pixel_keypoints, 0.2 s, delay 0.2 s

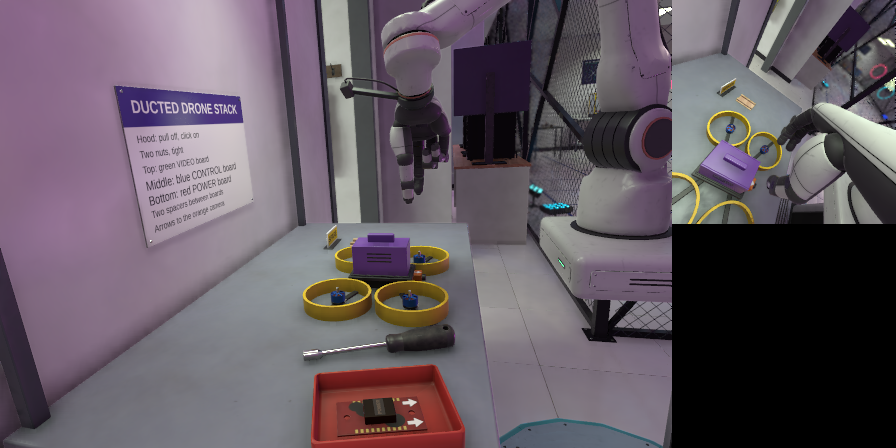R 156 -73 824, 8 96 27, 28 -28 92, 60, tips 21 26 177, 34 107 178, 9 107 178, -14 57 94, -31 56 84. Base. Camera 1215, -8 -97 -25

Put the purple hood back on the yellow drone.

R591334484592429484594419485t500500500i500500500m500500500r500500499l500500500 B500500500
